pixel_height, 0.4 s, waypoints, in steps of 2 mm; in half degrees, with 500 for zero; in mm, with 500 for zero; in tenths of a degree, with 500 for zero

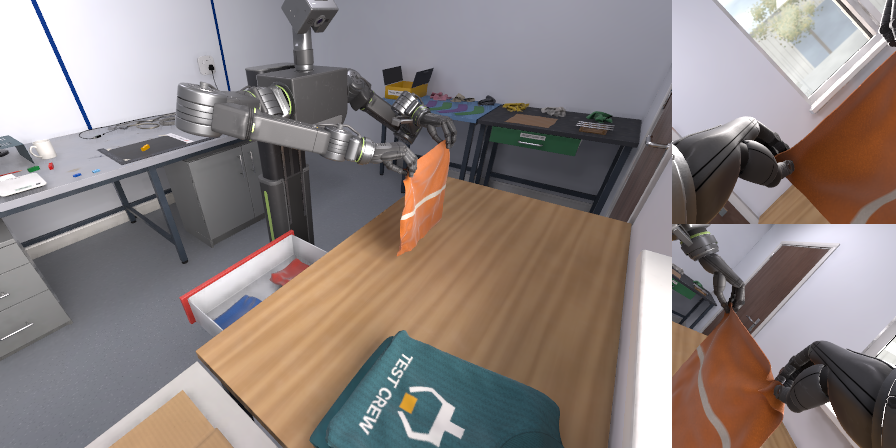R 170 330 752, 57 82 5, 82 -57 7, 0, tips 13 37 102, 17 49 105, 3 49 105, -11 44 102, -23 46 92. L 325 329 938, 37 82 -44, -53 57 63, 0, tips 13 -38 102, 18 -48 105, 3 -46 104, -11 -42 102, -23 -44 92. Base. Camera 1412, -1 54 84, 100 3 0

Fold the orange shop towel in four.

R404171540500501500500t502509496i499492497m500497499r500500500l500500500 L444145540t501488495i499510496m500502499r500500500l500500500
